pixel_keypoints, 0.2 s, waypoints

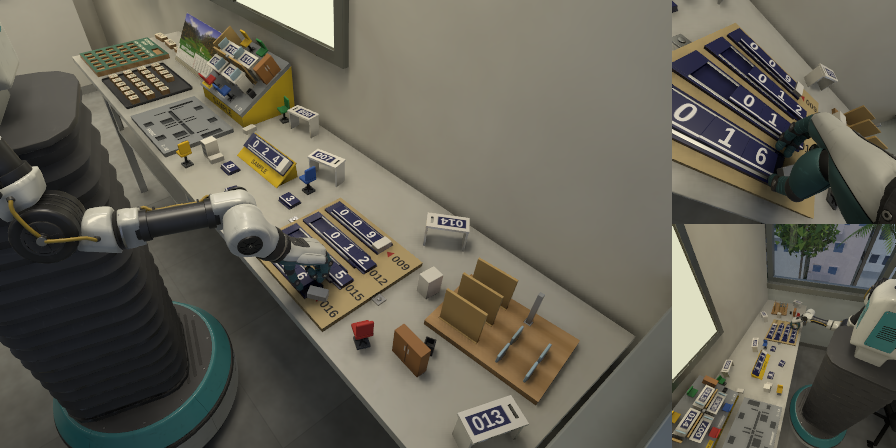R -56 117 937, 11 79 61, 84 -40 37, 32, tips 14 22 125, 24 70 126, 6 67 125, -10 40 66, -21 39 60. Base. Camera 754, -1 -74 -68

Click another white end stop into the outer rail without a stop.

R464516500463588501482574499t500501500i499498499m500500500r500500500l500500500 B500500500
